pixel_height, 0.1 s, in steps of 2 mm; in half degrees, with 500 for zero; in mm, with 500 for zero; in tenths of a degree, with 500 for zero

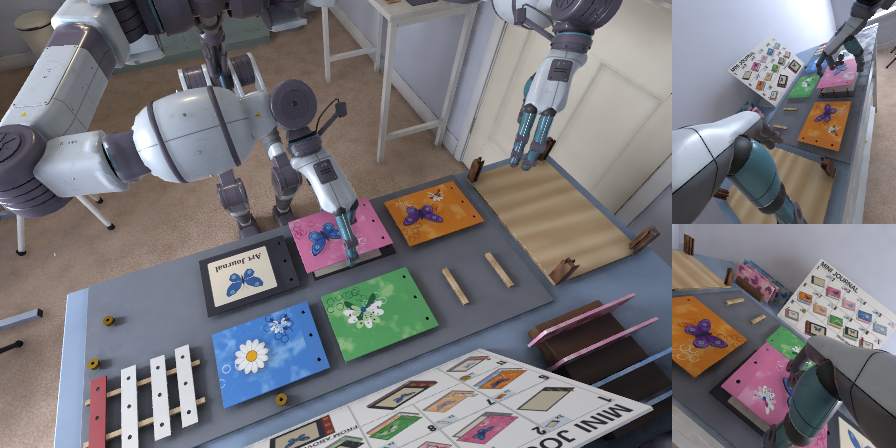R -13 597 447, 1 100 -5, 47 -5 -88, 77, tips 22 0 153, 30 52 80, 5 143 153. L 376 508 603, 0 100 1, 34 0 94, 119, tips 22 14 152, 30 -130 154, 6 -130 154. Base. Camera 1449, -2 80 60, 100 3 0

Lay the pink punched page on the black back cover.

R339224425500500500485t499518501i500500500m501482504
